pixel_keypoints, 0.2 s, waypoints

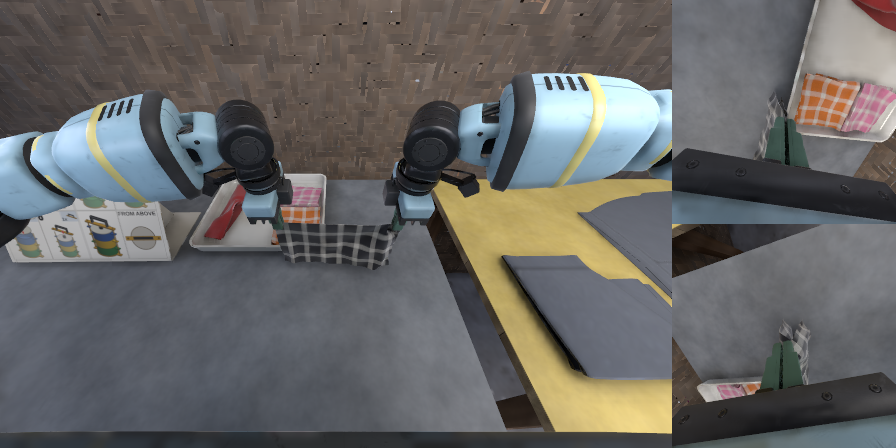R 132 -1 478, 0 56 83, 0 83 -56, 1. L -124 -3 479, 0 57 83, 0 -83 57, 2. Base. Head 0 46. Camera 1304, 0 -70 -72

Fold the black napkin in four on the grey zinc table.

R573456536557505525559514533 L428453536443503525443513534 B500500500
